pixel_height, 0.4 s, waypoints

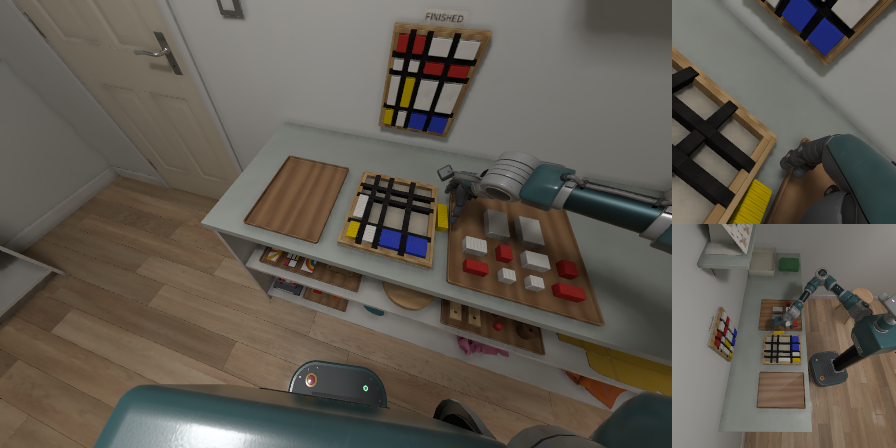R 322 475 407, 0 100 0, 23 0 97, 93, tips 15 -7 124, 24 101 126, 6 101 125, -9 40 66, -21 39 60. Base. Camera 554, 0 81 58, 100 0 0

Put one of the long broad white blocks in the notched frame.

R504214067501509500499i500500500m500500500r500500500l500500500 B500500500
